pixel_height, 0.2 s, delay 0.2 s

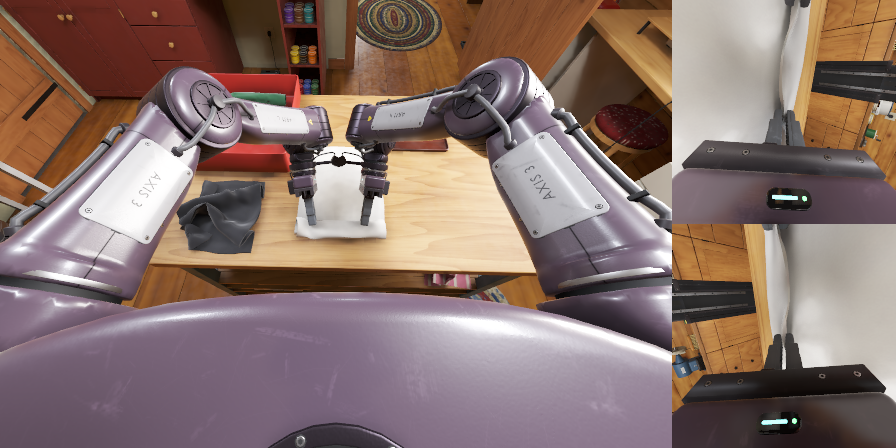R 77 572 309, -14 67 -73, 0 74 68, 5. L -64 573 310, 14 66 -74, 0 -74 -67, 6. Base. Head 0 63. Camera 603, 0 89 46, 100 0 0

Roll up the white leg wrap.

R364219028502501499501 L311218028502500500499 B500500500
